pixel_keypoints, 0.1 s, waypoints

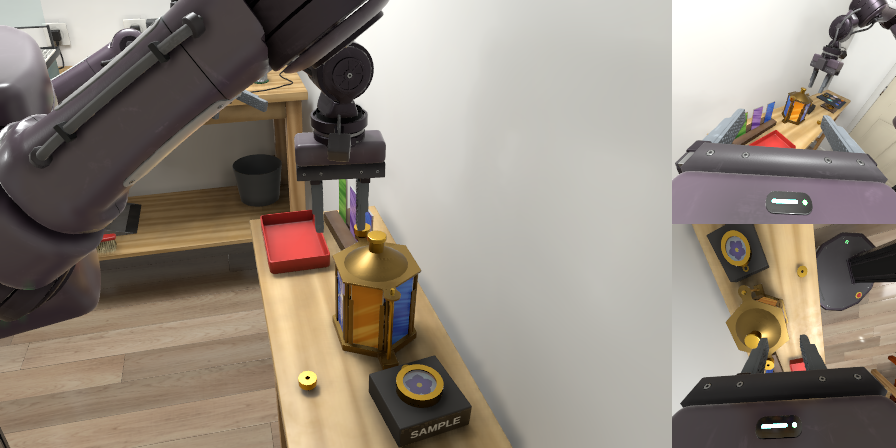R 5 -4 752, 1 86 51, -100 5 -7, 45. L -178 -212 1013, 77 44 -46, -60 26 -76, 110. Base. Camera 1449, -1 -85 -52

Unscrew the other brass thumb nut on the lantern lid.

R524347588546464574501462589 L359295500375332501427321500 B500500500
